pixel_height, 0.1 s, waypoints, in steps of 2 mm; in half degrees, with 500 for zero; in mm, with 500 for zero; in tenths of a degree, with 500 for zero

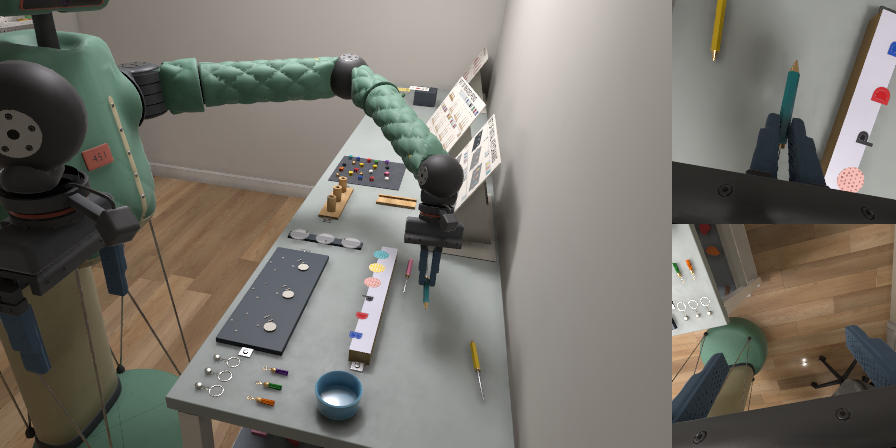R -245 335 386, 0 100 0, -23 0 -97, 110. L 210 567 809, -5 94 -32, -99 0 15, 10. Base. Camera 1526, 2 48 87, 100 -4 0

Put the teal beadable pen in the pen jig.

R079318596500500500500 L416258486516478500496 B500500500
